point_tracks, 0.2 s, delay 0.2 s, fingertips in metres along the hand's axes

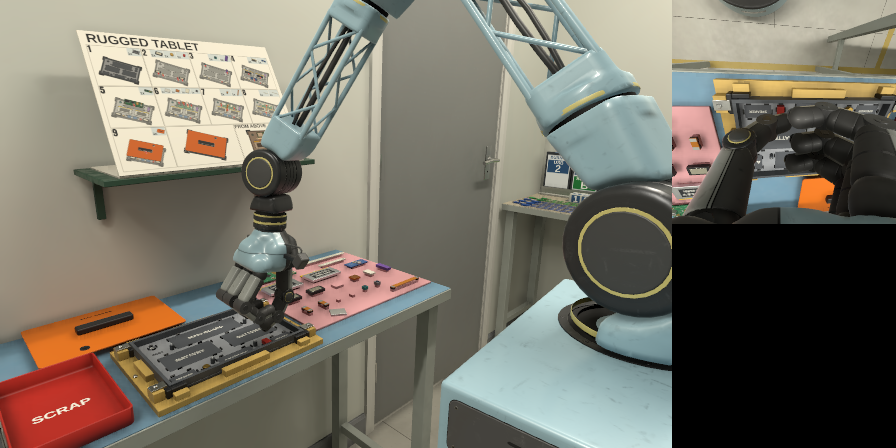R -132 180 856, -7 98 19, -74 7 -67, 0, tips 0 -1 173, 30 13 134, 0 17 134, -30 13 134. Base. Camera 461, 0 -97 -25
0: (267.3, 257.2, 0.833)
1: (268.9, 317.9, 0.862)
2: (259.9, 320.2, 0.849)
3 thumb: (0.000, -0.001, 0.173)
4 index: (0.030, 0.013, 0.134)
5 middle: (0.000, 0.017, 0.134)
6 ring: (-0.030, 0.013, 0.134)
base: (0.000, 0.000, 0.000)

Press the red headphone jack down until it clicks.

0: (264.8, 255.1, 0.829)
1: (270.9, 314.4, 0.864)
2: (262.0, 317.5, 0.851)
3 thumb: (0.000, -0.002, 0.176)
4 index: (0.030, 0.014, 0.133)
5 middle: (0.000, 0.016, 0.133)
6 ring: (-0.030, 0.014, 0.133)
